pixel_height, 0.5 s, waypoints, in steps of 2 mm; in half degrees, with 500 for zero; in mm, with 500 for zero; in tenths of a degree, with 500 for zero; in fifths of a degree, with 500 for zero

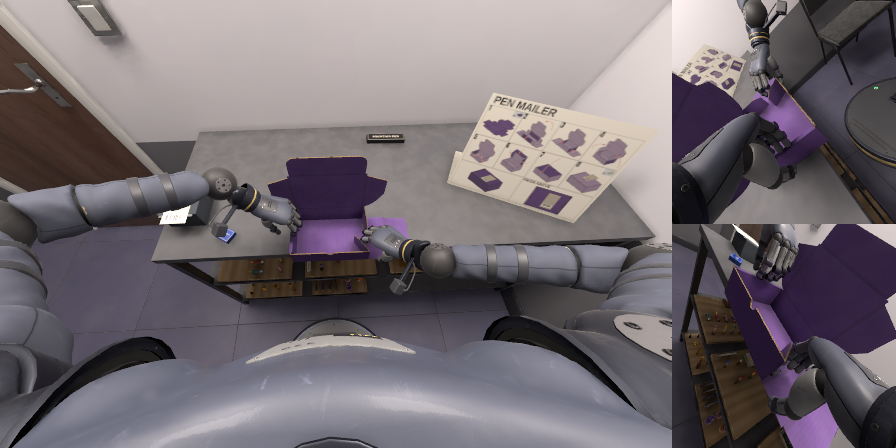R 111 628 267, -15 98 16, -67 -22 71, 51, tips 15 14 124, 21 79 125, 4 81 125, -12 81 122, -27 81 110. L -148 575 304, 2 100 2, -100 2 6, 26, tips 15 -26 125, 22 -68 126, 4 -67 125, -12 -68 121, -27 -69 110. Base. Head -3 60. Camera 1459, 0 87 50, 100 0 0

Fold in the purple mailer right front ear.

R362255415500500499502t500499500i500503501m500499500r500500500l499502499 L284233436499500502508t500500500i499505499m499481505r500500500l500500500 B500500500 E500500
